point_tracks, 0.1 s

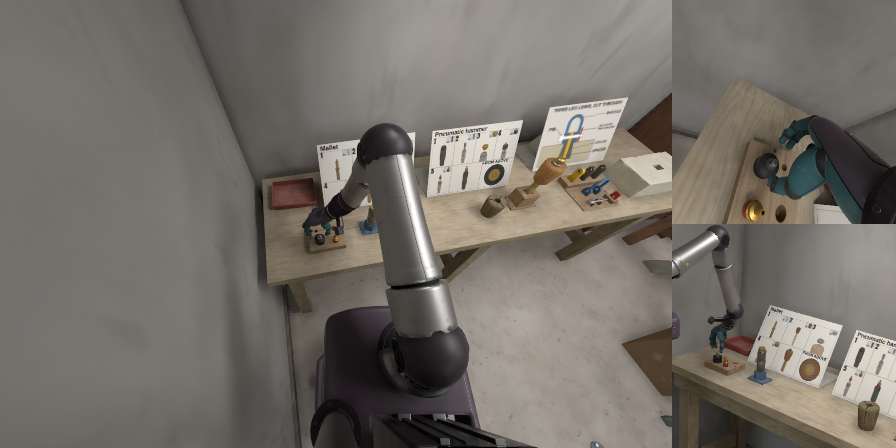R -69 35 983, 0 54 84, -100 -6 4, 50, tips 15 14 124, 23 80 125, 6 79 125, -9 40 66, -21 39 59. Camera 946, 0 -53 -84
0: (315.4, 214.6, 0.881)
1: (326.3, 232.4, 0.981)
2: (308.7, 231.3, 0.984)
3: (0.015, 0.014, 0.124)
4: (0.023, 0.080, 0.125)
5: (0.006, 0.079, 0.125)
6: (-0.009, 0.040, 0.066)
7: (-0.021, 0.039, 0.059)

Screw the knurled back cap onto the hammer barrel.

0: (316.0, 219.6, 0.908)
1: (326.5, 236.3, 1.008)
2: (309.5, 235.3, 1.011)
3: (0.015, 0.015, 0.125)
